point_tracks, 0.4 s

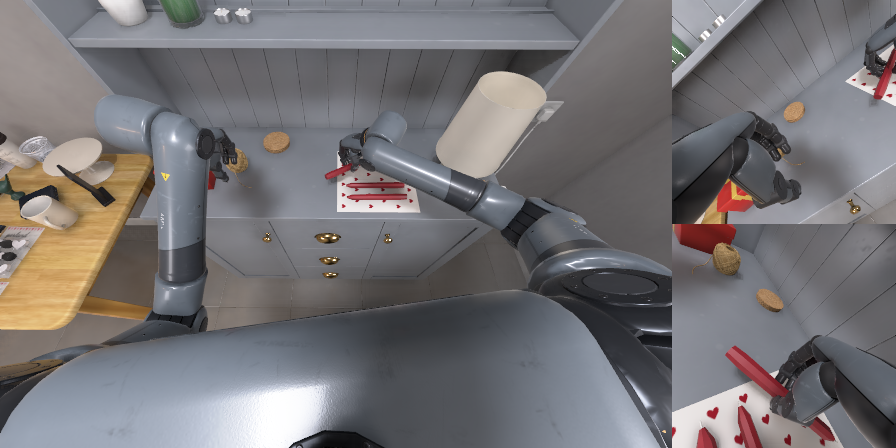R 45 -193 727, 0 46 89, -57 -73 38, 16, tips 17 30 124, 25 62 124, 6 61 124, -14 59 121. L -263 -136 539, 0 48 88, 0 88 -48, 38, tips 17 -20 124, 26 -74 125, 6 -74 125, -15 -74 121. Base. Camera 1504, 0 -47 -88
0: (351.5, 133.4, 0.621)
1: (352.2, 167.2, 0.720)
2: (345.7, 160.3, 0.734)
3: (0.017, 0.030, 0.124)
4: (0.025, 0.062, 0.124)
5: (0.006, 0.061, 0.124)
6: (-0.014, 0.059, 0.121)
10: (199.4, 123.0, 0.434)
11: (222.8, 175.8, 0.525)
12: (228.5, 157.8, 0.553)
13: (0.017, -0.020, 0.124)
14: (0.026, -0.074, 0.125)
15: (0.006, -0.074, 0.125)
16: (-0.015, -0.074, 0.121)
base: (0.000, 0.000, 0.000)

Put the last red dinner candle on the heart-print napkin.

0: (375.6, 134.7, 0.631)
1: (370.4, 166.7, 0.733)
2: (368.9, 161.9, 0.742)
3: (0.017, 0.043, 0.120)
4: (0.024, 0.056, 0.122)
5: (0.006, 0.057, 0.123)
6: (-0.014, 0.057, 0.121)
10: (232.7, 135.2, 0.460)
11: (249.3, 184.0, 0.550)
12: (253.5, 166.5, 0.579)
15: (0.006, -0.073, 0.125)
